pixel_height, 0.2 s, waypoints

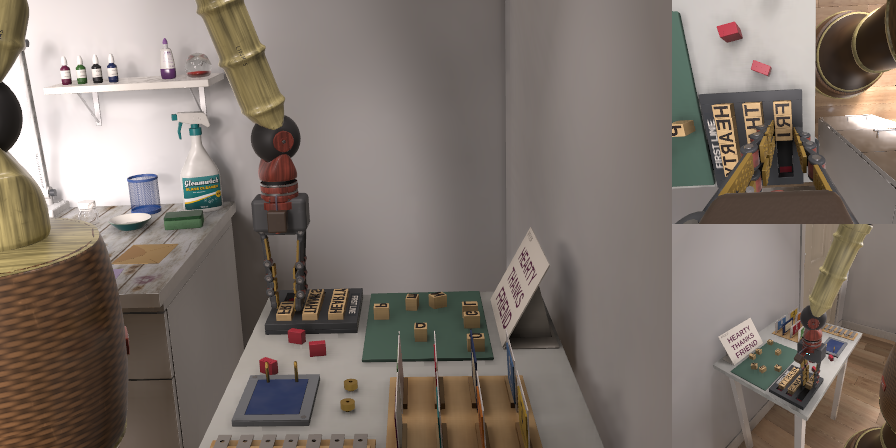R -115 505 1379, -1 100 0, -100 -1 10, 30. Base. Camera 550, -2 27 96, 100 6 0

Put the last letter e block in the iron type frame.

R291283067500490500500 B500500500
